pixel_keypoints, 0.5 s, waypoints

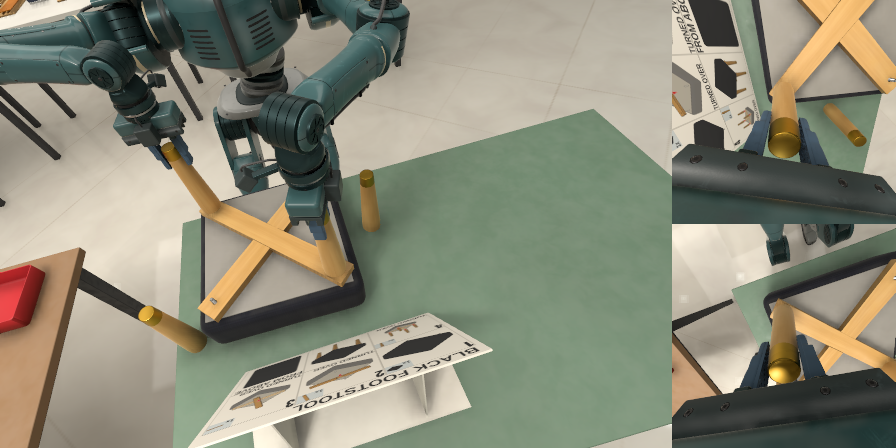R -335 -135 711, 15 58 80, 98 -20 -3, 34. L -25 -2 564, 13 56 82, 10 -83 55, 34. Base. Camera 752, -14 -56 -81

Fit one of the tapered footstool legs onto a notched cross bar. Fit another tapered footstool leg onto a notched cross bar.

R309336505341402511344410499 L471428508491496482480504530
